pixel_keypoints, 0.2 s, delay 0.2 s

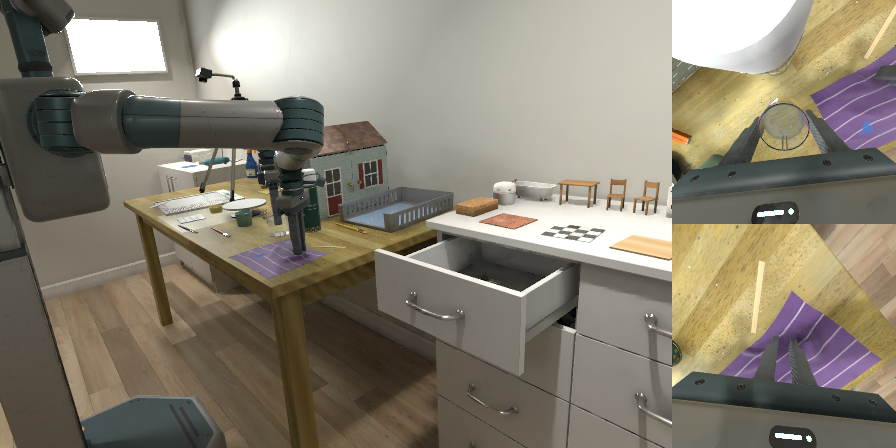R -106 72 1231, 9 96 27, -31 29 -91, 20. L -198 -20 1416, 9 96 28, 20 26 -95, 79. Base. Camera 484, -9 -96 -27

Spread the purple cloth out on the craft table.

R458480500466537497461542504 L435435507441492511439482503 B500500500
